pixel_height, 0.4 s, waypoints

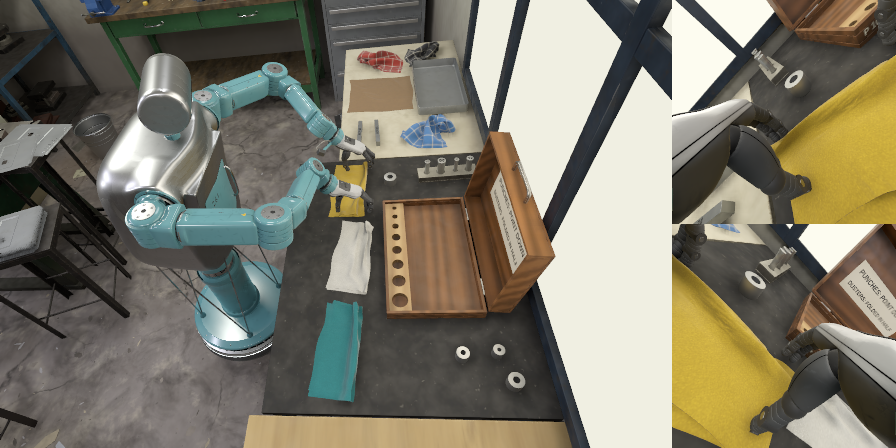R -59 988 878, 6 100 0, 100 -6 -6, 91, tips 15 -9 124, 21 97 125, 4 97 125. L -37 987 1079, 7 100 0, -100 7 5, 66, tips 16 -7 124, 21 -88 125, 4 -88 125. Base. Camera 1005, -9 77 63, 99 12 0

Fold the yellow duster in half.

R353208014500500501504t501499500i500503500m500503500 L357167014500500501507t500506500i500500500m500500500 B500499500
